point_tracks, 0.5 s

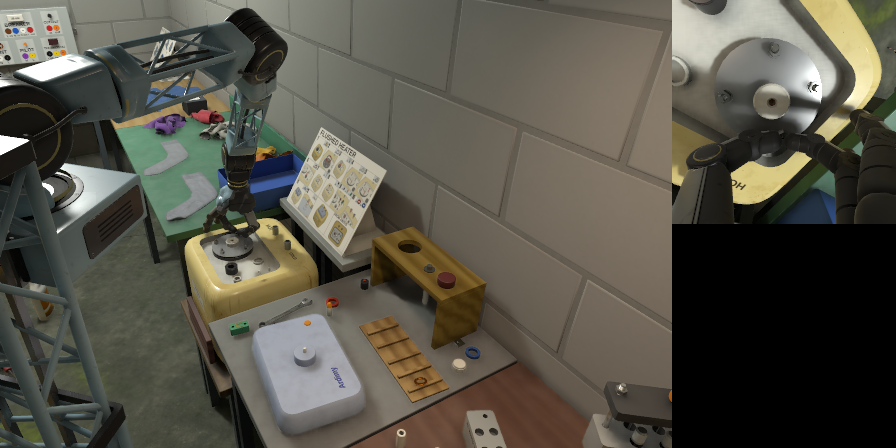R -320 28 1585, -13 81 57, -91 -33 27, 2, tips 0 -15 159, 30 94 176, 0 11 160, -30 94 176. Camera 878, 0 -85 -52
0: (236.2, 200.3, 1.517)
1: (238.6, 232.9, 1.582)
2: (232.7, 230.5, 1.588)
3: (0.000, -0.015, 0.159)
4: (0.030, 0.094, 0.176)
5: (0.000, 0.011, 0.160)
6: (-0.030, 0.094, 0.176)

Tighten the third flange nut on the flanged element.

0: (236.0, 199.7, 1.515)
1: (238.4, 232.2, 1.581)
2: (233.1, 230.1, 1.586)
3: (0.000, 0.007, 0.141)
5: (0.000, -0.022, 0.133)
